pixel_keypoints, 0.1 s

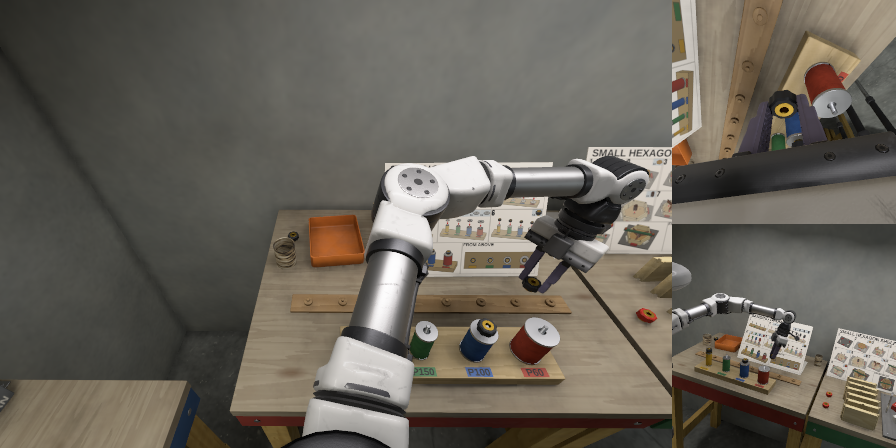R 403 114 594, -22 83 51, 58 53 -62, 29. Base. Head 0 41. Camera 633, 0 -75 -66

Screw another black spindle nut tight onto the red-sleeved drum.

R742513442701588422713597456 B500500500 E500500
